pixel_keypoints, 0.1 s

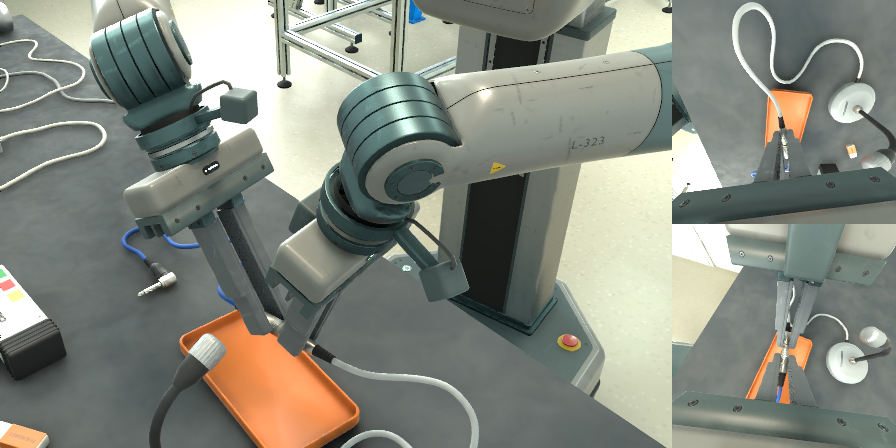R -66 86 733, 39 88 27, -62 47 -63, 15. L -33 100 711, -29 61 74, -62 47 -63, 11. Camera 608, 0 -80 -60

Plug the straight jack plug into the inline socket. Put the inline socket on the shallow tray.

R374467501436624494421641507 L504552497458673503472655492
